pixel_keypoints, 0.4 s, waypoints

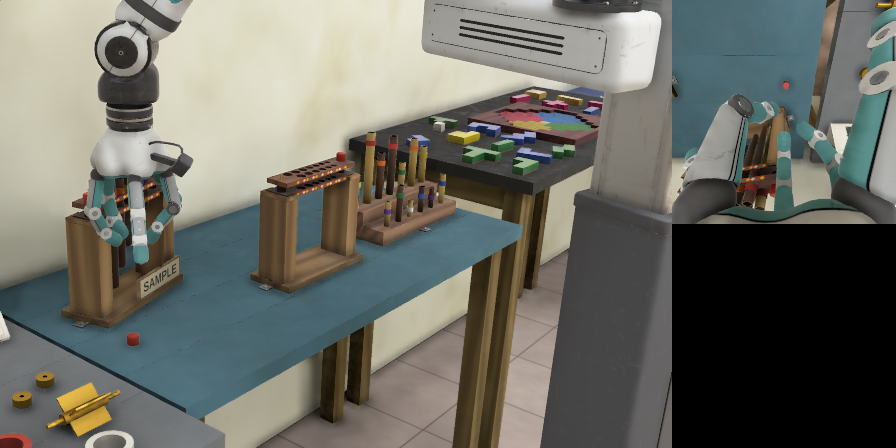R -276 12 1218, -5 94 34, -100 -5 0, 31, tips 0 -23 146, 111 -36 130, 14 20 146, -13 18 146, -112 -37 130. Base. Camera 1223, 5 -94 -34

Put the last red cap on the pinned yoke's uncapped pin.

R292480525309600526281602522t500504499i502499499m498497499r502496499l500500500 B500500500
